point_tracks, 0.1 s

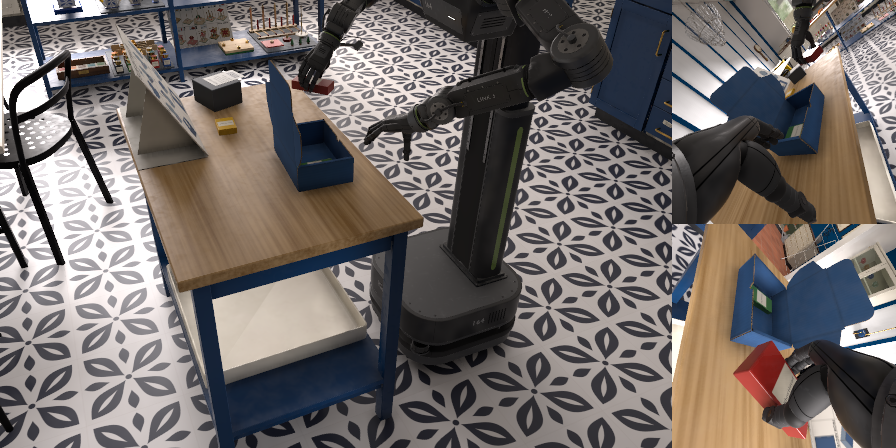R -66 -406 1809, -32 69 65, -37 55 -75, 45, tips 12 9 104, 18 67 105, 3 67 105, -11 67 102, -23 64 91. L 128 -185 1505, -21 73 66, 83 49 -28, 81, tips 13 10 103, 18 -89 104, 3 -89 105, -11 -90 102, -24 -88 86. Base. Camera 1651, 0 -81 -59
0: (325.2, 47.7, 1.731)
1: (316.8, 79.4, 1.834)
2: (308.0, 87.8, 1.784)
3: (0.012, 0.009, 0.104)
4: (0.018, 0.067, 0.105)
5: (0.003, 0.067, 0.105)
6: (-0.011, 0.067, 0.102)
7: (-0.023, 0.064, 0.091)
10: (401.7, 104.6, 1.427)
11: (405.7, 156.2, 1.492)
12: (370.3, 137.4, 1.519)
13: (0.013, 0.010, 0.103)
14: (0.018, -0.089, 0.104)
15: (0.003, -0.089, 0.105)
16: (-0.011, -0.090, 0.102)
17: (-0.024, -0.088, 0.086)
base: (0.000, 0.000, 0.000)

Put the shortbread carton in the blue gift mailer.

0: (324.7, 48.9, 1.725)
1: (314.8, 81.8, 1.821)
2: (308.6, 88.4, 1.783)
3: (0.012, 0.028, 0.102)
4: (0.018, 0.058, 0.104)
5: (0.004, 0.063, 0.104)
6: (-0.011, 0.064, 0.101)
7: (-0.023, 0.063, 0.091)
10: (401.5, 104.4, 1.427)
11: (405.5, 156.0, 1.492)
12: (370.2, 137.2, 1.520)
